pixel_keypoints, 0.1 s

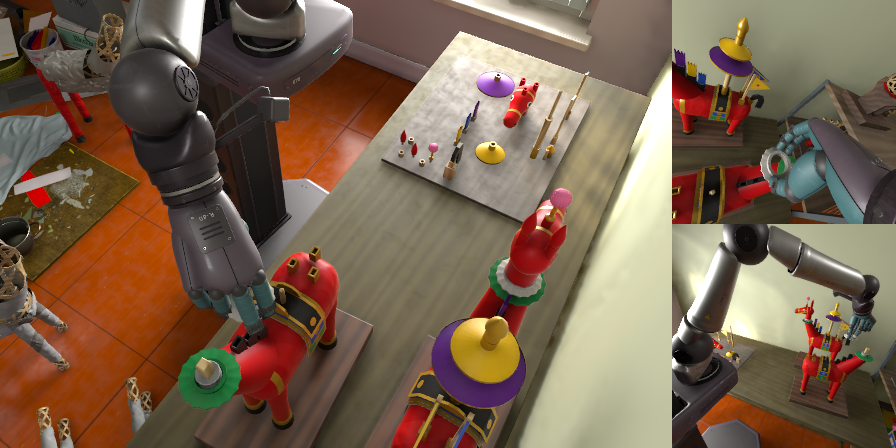R -97 78 605, 2 58 82, 44 73 -52, 39, tips 15 18 124, 24 71 125, 6 74 125, -9 41 61, -21 40 55. Base. Camera 1672, 0 -58 -81

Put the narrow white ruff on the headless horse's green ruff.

R339586436364644442371699450t500505500i500499499m500498499r500500500l500500500 B500500500
